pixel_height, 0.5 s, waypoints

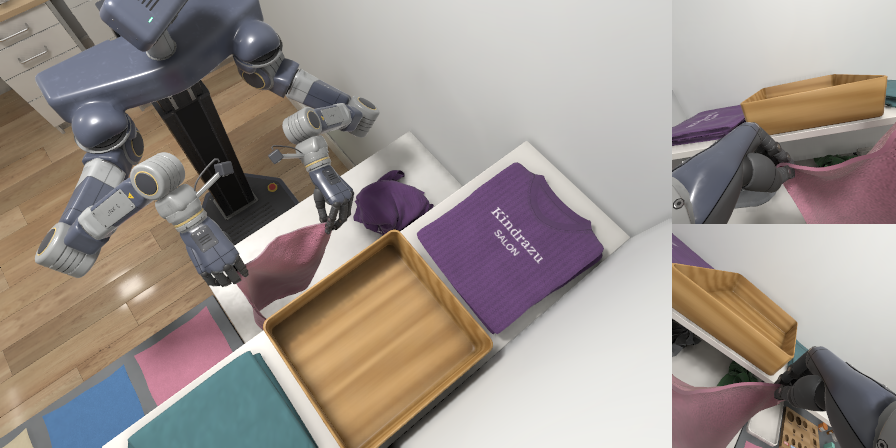R -197 791 216, 16 96 -22, 58 -27 -77, 0, tips 16 45 125, 22 55 127, 4 49 127, -12 47 122, -28 49 109. L -21 889 349, -7 80 -59, -73 37 58, 0, tips 16 -40 125, 21 -52 126, 4 -47 125, -13 -47 122, -28 -49 110. Base. Camera 1286, 0 93 37, 100 0 0

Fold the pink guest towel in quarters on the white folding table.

R238272503498490498501t506547471i496468484m501485491r500500500l500500500 L333218442514515483501t505455472i497529485m501512493r500499500l500500500
